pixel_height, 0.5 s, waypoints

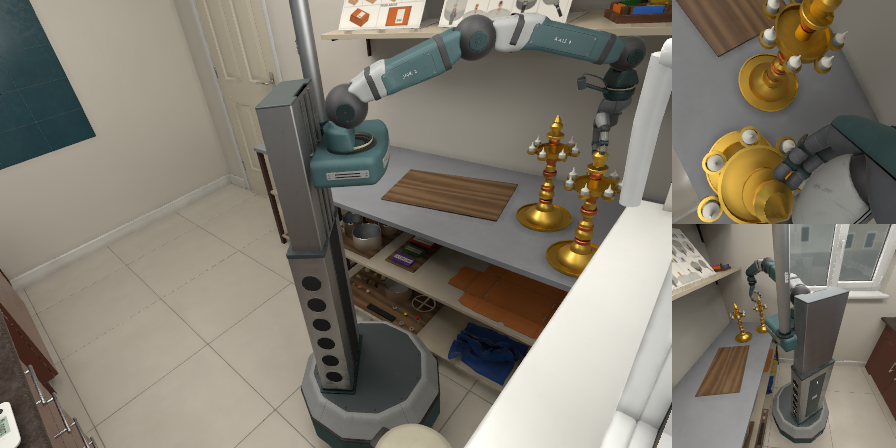R 616 509 982, -25 80 -55, 33 60 73, 43, tips 15 18 124, 21 76 125, 4 77 125. Base. Camera 865, -8 53 84, 99 15 0

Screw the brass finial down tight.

R598152356500368500501t500499500i500500500m500500500 B500500500
